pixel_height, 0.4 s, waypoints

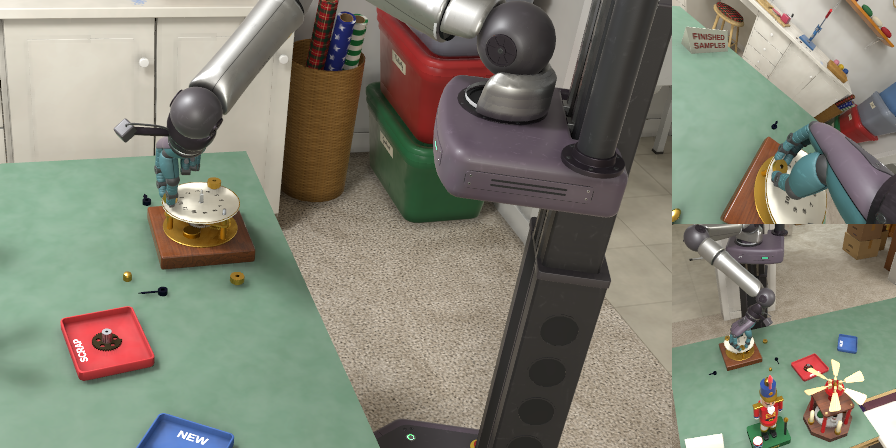R -187 878 1426, 0 100 0, -31 0 95, 14, tips 16 31 125, 23 59 125, 6 61 125, -10 43 56, -22 42 51. Base. Camera 977, 6 54 84, 99 -11 0

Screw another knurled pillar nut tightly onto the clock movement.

R170192099500618499486t501521493i499494498m499488494r500500500l501499501 B500500500
